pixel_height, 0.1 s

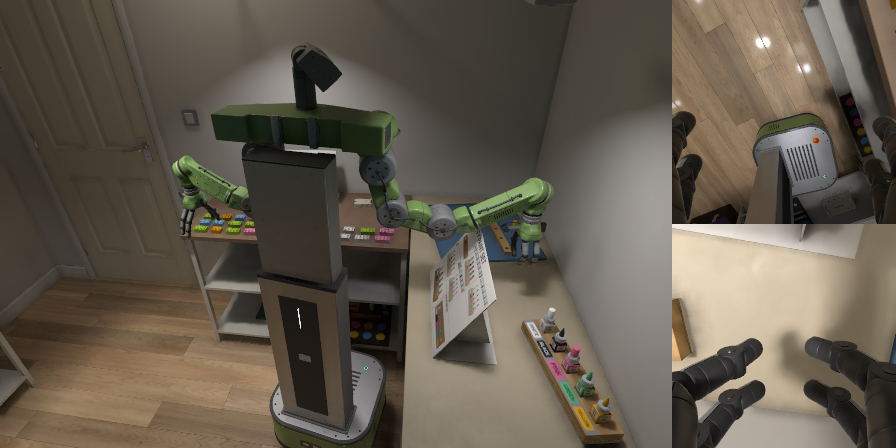R 596 891 1135, 1 100 -1, 0 1 100, 31, tips 18 -23 147, 18 24 147, -18 23 146, -18 -23 147. L -598 874 1416, 0 100 0, 61 0 79, 126, tips 18 74 147, 18 -74 147, -18 -74 147, -18 74 147. Base. Camera 1061, -3 54 84, 100 5 0

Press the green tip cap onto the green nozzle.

R511245167500501500499t500500500i500500500m500500500r500500500 L200224187500500500500 B500500500
